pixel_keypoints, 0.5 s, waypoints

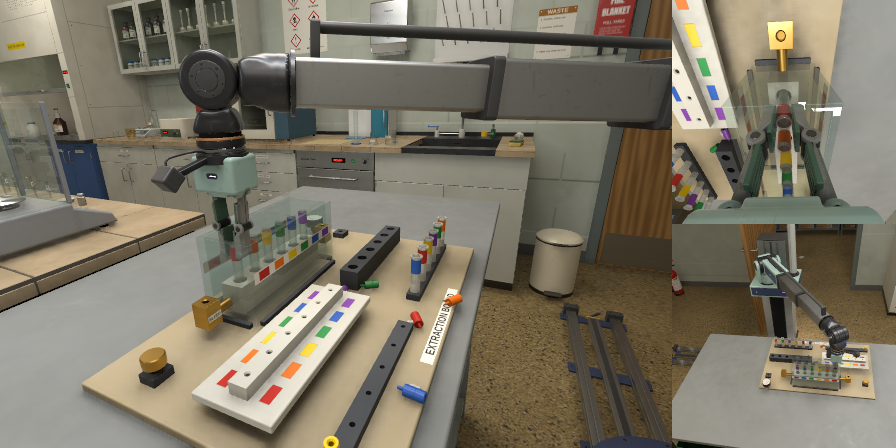R -149 32 539, 4 94 33, -90 -11 43, 15. Base. Camera 1193, -3 -95 -32

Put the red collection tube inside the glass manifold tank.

R390414502413537497387530507 B500500500
